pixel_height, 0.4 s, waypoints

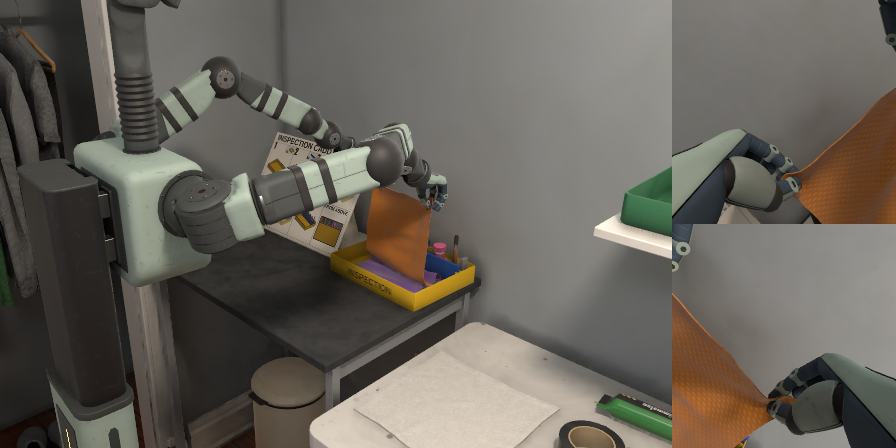R 225 529 1417, 10 97 22, 75 -22 63, 0, tips 13 37 103, 18 46 105, 3 45 104, -11 41 102. L 106 522 1559, 26 96 7, -74 24 -63, 0, tips 13 -36 103, 18 -46 105, 3 -46 104, -10 -42 102. Base. Camera 757, 0 38 93, 100 0 0

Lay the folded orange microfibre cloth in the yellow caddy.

R402251130493499508501t501506498i500495498m500498499r500500500 L351226135493500508500t501495498i499505498m500500500r500500500 B500500500
